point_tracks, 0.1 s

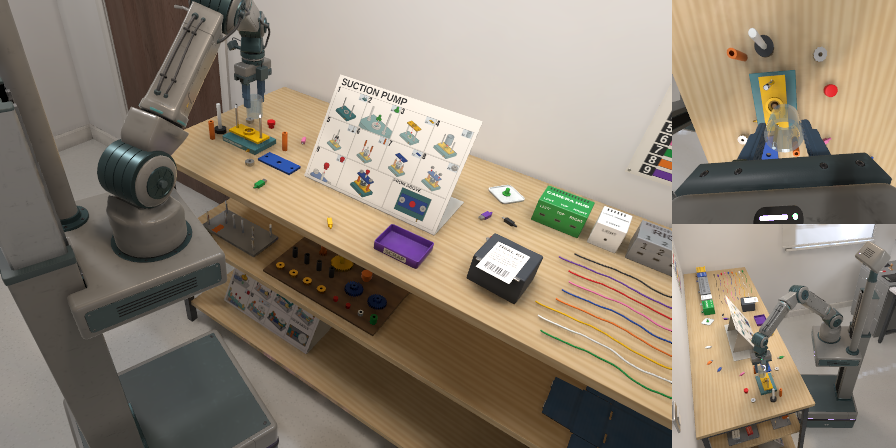R -249 -375 1441, -8 79 61, 57 -47 67, 49. Base. Camera 751, 7 -78 -62
0: (251.9, 60.4, 1.368)
1: (245.1, 103.1, 1.418)
2: (260.7, 96.4, 1.464)
base: (0.000, 0.000, 0.000)

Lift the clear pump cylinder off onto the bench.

0: (268.7, 67.3, 1.412)
1: (262.6, 107.9, 1.465)
2: (275.1, 102.4, 1.505)
